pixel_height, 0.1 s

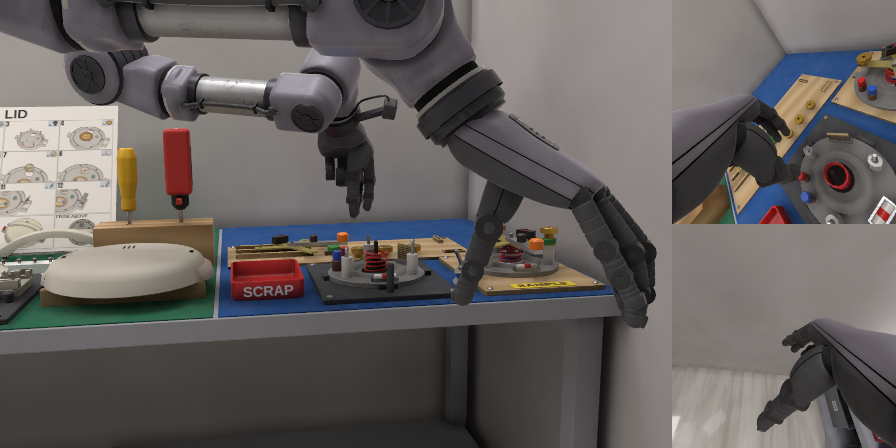R 151 140 492, 0 100 0, 95 0 -30, 96, tips 15 -12 123, 26 105 124, 5 106 125, -16 106 122, -40 102 103. L 32 152 1054, 1 100 2, -23 2 -97, 43, tips 15 -18 124, 23 -76 125, 5 -76 125, -11 -40 66, -27 -38 59. Base. Camera 253, 0 17 99, 100 1 0

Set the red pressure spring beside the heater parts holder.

R543294113 L371216089499512500501t500500500i500500500m500500500r500500499l500500500
